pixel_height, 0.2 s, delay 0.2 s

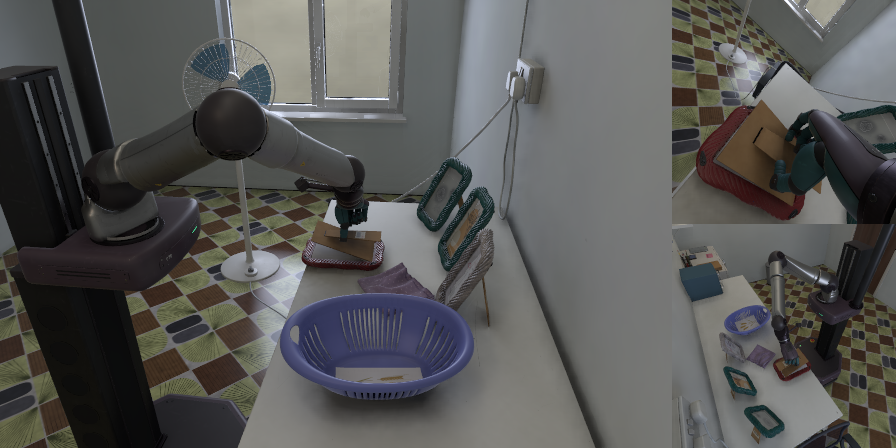R 12 561 1046, -1 100 0, 11 0 99, 20, tips 17 22 107, 17 69 108, 6 44 67, -10 41 59, -21 41 54. Camera 617, -1 45 89, 100 2 0

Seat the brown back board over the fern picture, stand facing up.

R343240040500500500485t500503498i501494498m500500500r500500500l500500500
